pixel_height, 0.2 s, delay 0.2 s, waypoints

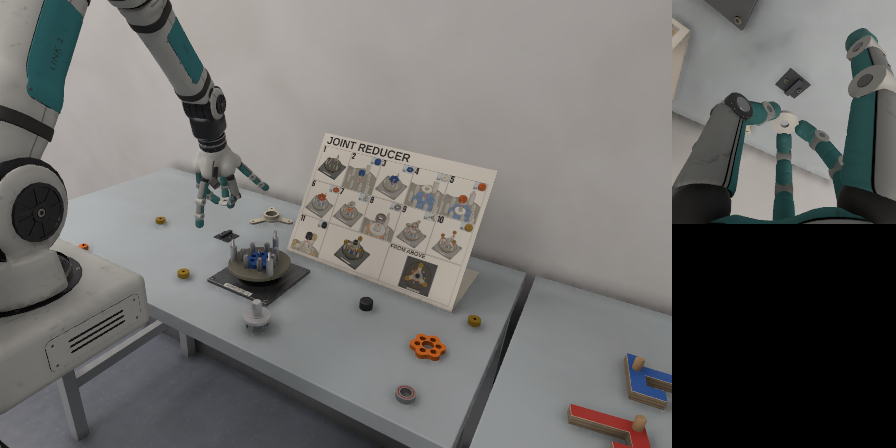R -241 451 1039, 7 96 26, -72 -14 69, 24, tips 0 -19 145, 90 -30 145, 12 17 145, -12 16 146, -97 -31 142. Base. Camera 565, 2 43 90, 100 -5 0

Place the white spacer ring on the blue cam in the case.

R228205138516502494485t500516491i501500500m493488493r508488492l498499498 B500500500
